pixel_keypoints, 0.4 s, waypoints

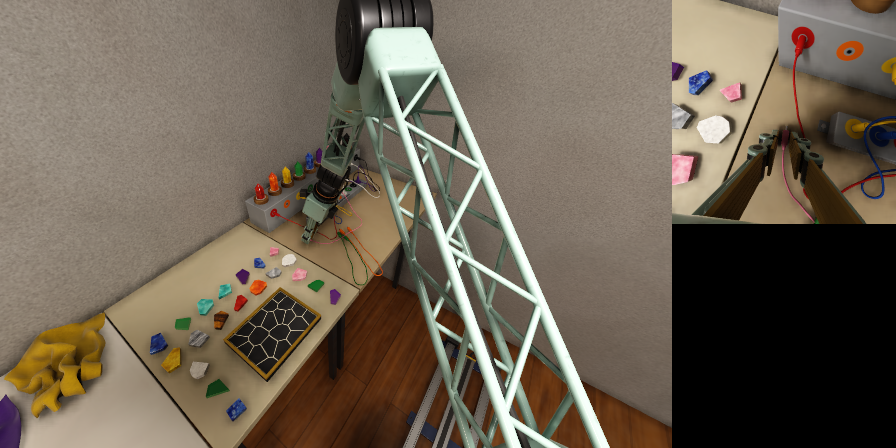R -111 49 1105, -31 63 72, 44 -57 69, 22. Base. Head -2 40. Camera 774, 0 -77 -64

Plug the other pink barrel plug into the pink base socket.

R481476465471511468477502468 B500500500
